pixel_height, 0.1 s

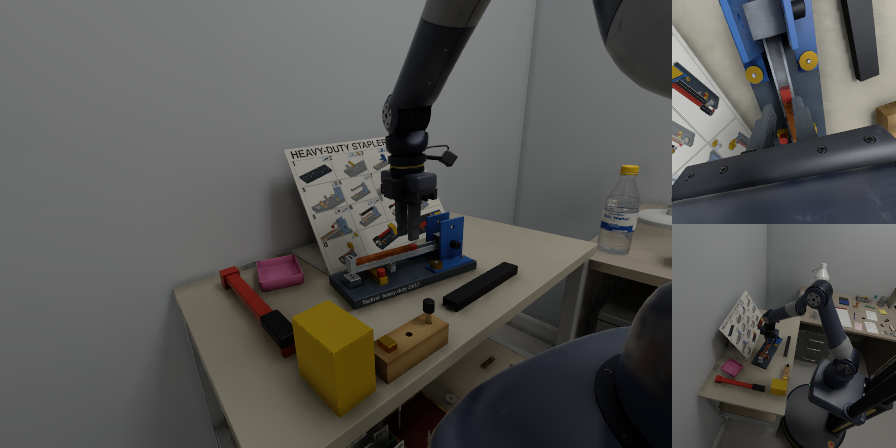R 127 221 589, 1 100 1, 46 1 -89, 23. Camera 318, -2 31 95, 100 8 0

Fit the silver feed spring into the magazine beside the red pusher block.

R382230103505472499540
